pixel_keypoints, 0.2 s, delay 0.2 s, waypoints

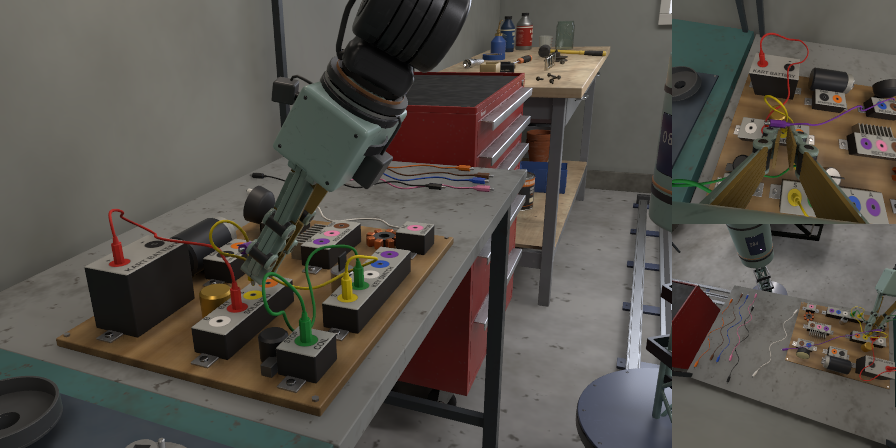R -87 44 762, -46 72 52, 43 -33 84, 11. Base. Camera 397, -5 -94 -34

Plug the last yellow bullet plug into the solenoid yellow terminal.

R474460505425571510434561498 B500500500
